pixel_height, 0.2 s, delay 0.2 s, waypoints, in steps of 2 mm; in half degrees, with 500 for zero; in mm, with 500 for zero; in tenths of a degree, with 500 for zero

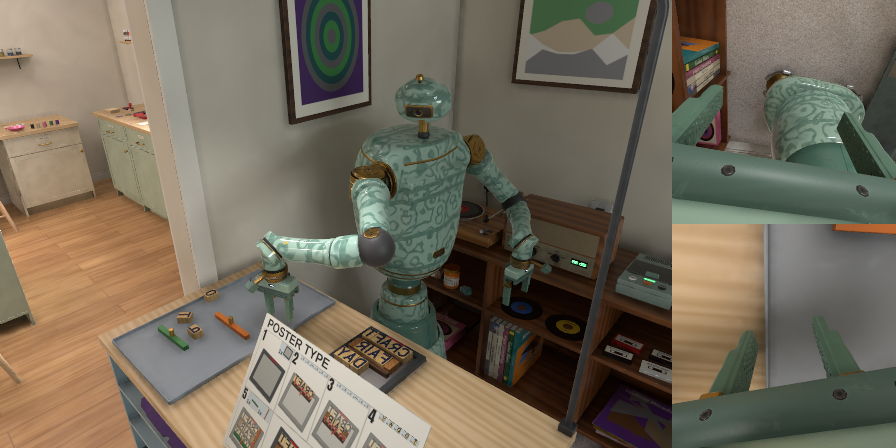R -189 788 1104, 1 100 1, -87 0 49, 53. L 588 949 1392, 0 100 0, -76 0 -65, 110. Base. Camera 1711, -2 42 91, 100 4 0

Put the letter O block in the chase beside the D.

R279312461500500500500 L514294381500500500500 B418496500
